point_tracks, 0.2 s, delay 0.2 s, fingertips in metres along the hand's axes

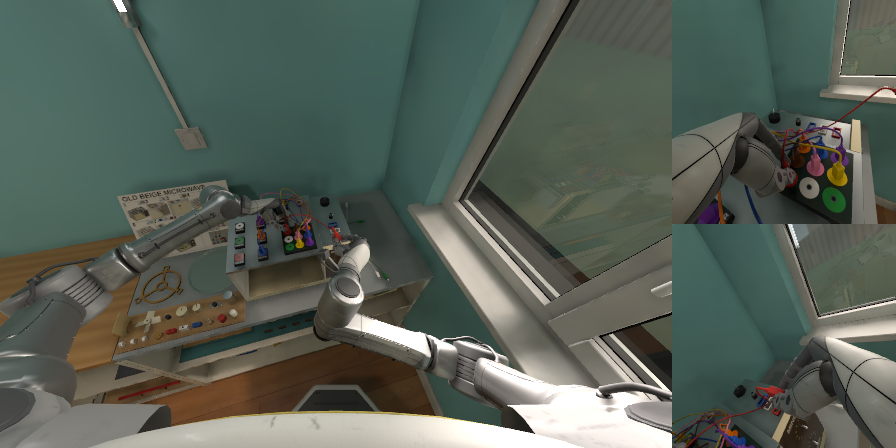R 12 46 652, -43 -24 87, 87 -38 33, 0, tips 17 39 134, 17 63 135, 7 48 68, -11 47 60. L -177 8 781, 43 73 54, -50 69 -53, 0, tips 17 -41 133, 18 -62 135, 7 -48 68, -11 -47 60. Base. Head 0 49. Camera 1636, 0 -66 -75
0: (361.0, 253.6, 0.547)
1: (336.0, 240.2, 0.648)
2: (341.9, 237.4, 0.655)
3 thumb: (0.017, 0.039, 0.134)
4 index: (0.017, 0.063, 0.135)
5 middle: (0.007, 0.048, 0.068)
6 ring: (-0.011, 0.047, 0.060)
10: (263.6, 198.4, 0.717)
11: (282.5, 227.4, 0.776)
12: (286.0, 223.4, 0.787)
13 thumb: (0.017, -0.041, 0.133)
14 index: (0.018, -0.062, 0.135)
15 middle: (0.007, -0.048, 0.068)
16 ring: (-0.011, -0.047, 0.060)
base: (0.000, 0.000, 0.000)
head: (0.001, 0.850)

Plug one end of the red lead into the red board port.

0: (360.7, 253.3, 0.548)
1: (335.9, 240.0, 0.650)
2: (341.8, 237.2, 0.656)
3 thumb: (0.017, 0.047, 0.132)
4 index: (0.018, 0.056, 0.133)
10: (264.2, 200.4, 0.723)
11: (282.6, 229.2, 0.782)
12: (286.2, 225.2, 0.793)
13 thumb: (0.020, -0.069, 0.121)
14 index: (0.022, -0.033, 0.121)
16 ring: (-0.011, -0.046, 0.060)
head: (-0.001, 0.850)
